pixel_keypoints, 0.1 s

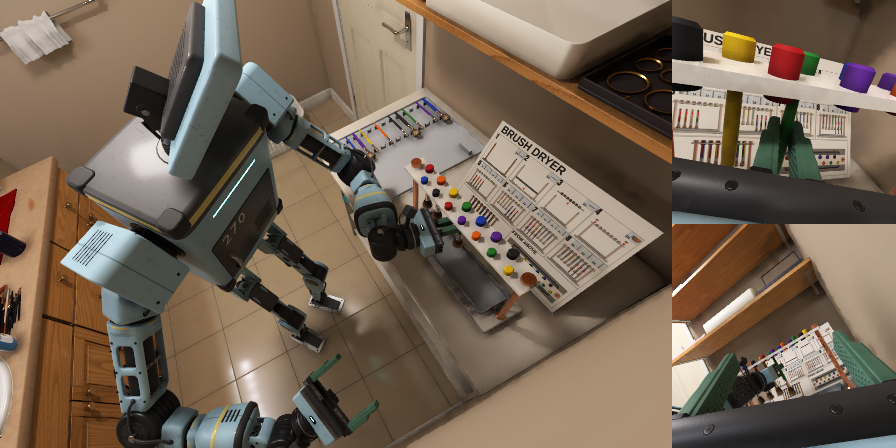R 34 311 621, 67 -70 -26, 66 71 -25, 99. L 319 -6 791, 96 -27 -6, 19 81 -56, 11. Base. Camera 906, -20 -53 -82

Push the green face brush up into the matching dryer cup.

R477785501 L579509483628494486625484479 B500500500
